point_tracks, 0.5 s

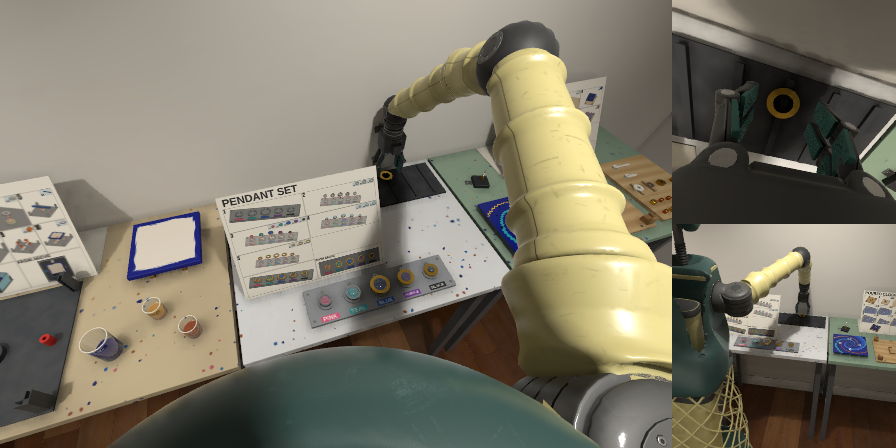R 188 -206 1141, 0 63 77, 96 -23 18, 72. Base. Head -16 51. Camera 1639, 0 -63 -78
0: (390.8, 138.8, 1.048)
1: (374.6, 169.0, 1.133)
2: (398.0, 164.1, 1.149)
base: (0.000, 0.000, 0.000)
head: (-0.282, 0.892)

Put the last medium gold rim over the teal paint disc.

0: (390.1, 141.7, 1.058)
1: (375.7, 171.1, 1.143)
2: (395.8, 166.8, 1.158)
